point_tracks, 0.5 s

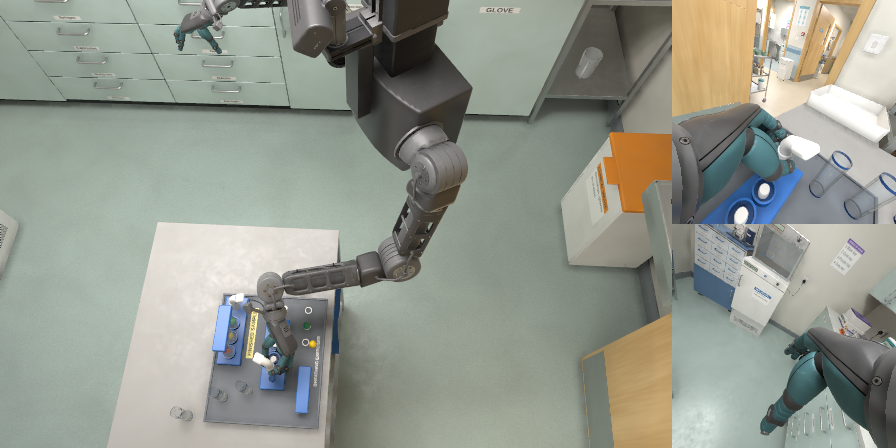R -414 -533 1616, -2 46 89, -99 -13 5, 96, tips 15 -12 123, 21 106 124, 4 106 125, -13 107 122. L -179 386 1446, -42 82 38, -79 -54 29, 16, tips 15 -31 124, 25 -60 125, 6 -64 125, -10 -43 56. Camera 1570, -3 -42 -91
0: (189.5, 15.3, 1.510)
1: (217.2, 49.3, 1.614)
2: (179.8, 44.9, 1.619)
3: (0.015, -0.012, 0.123)
4: (0.021, 0.106, 0.124)
5: (0.004, 0.106, 0.125)
6: (-0.013, 0.107, 0.122)
10: (285.7, 332.6, 1.400)
11: (263.8, 361.5, 1.451)
12: (273.9, 369.7, 1.441)
13: (0.015, -0.031, 0.124)
14: (0.025, -0.060, 0.125)
15: (0.006, -0.064, 0.125)
16: (-0.010, -0.043, 0.056)

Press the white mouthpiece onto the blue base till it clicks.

0: (189.5, 15.2, 1.510)
1: (217.2, 49.1, 1.614)
2: (179.8, 44.8, 1.619)
10: (277.3, 336.6, 1.406)
11: (265.6, 371.9, 1.451)
12: (272.9, 374.8, 1.446)
13: (0.018, -0.058, 0.113)
14: (0.021, -0.045, 0.119)
15: (0.006, -0.050, 0.118)
